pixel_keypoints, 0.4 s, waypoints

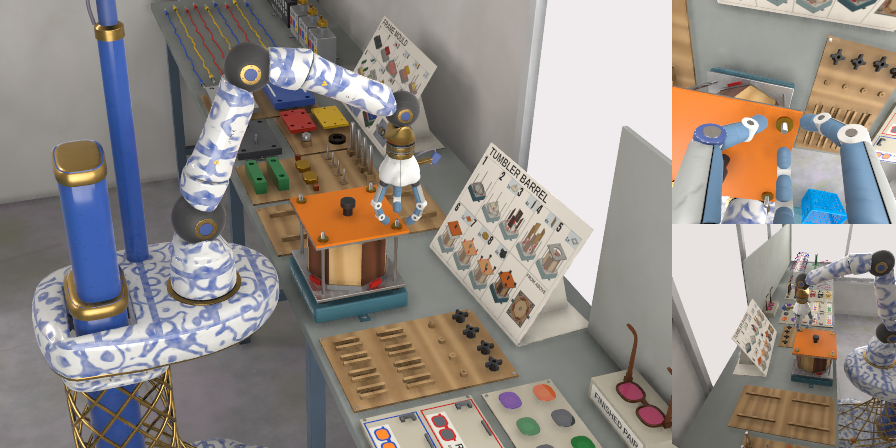R 133 -21 2147, 0 85 53, -1 53 -85, 43, tips 0 -30 146, 26 14 147, -26 15 147. Base. Camera 1349, 0 -85 -53

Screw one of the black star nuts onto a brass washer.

R575396487565459488580482487t500497500i503502500m497502500 B500500500
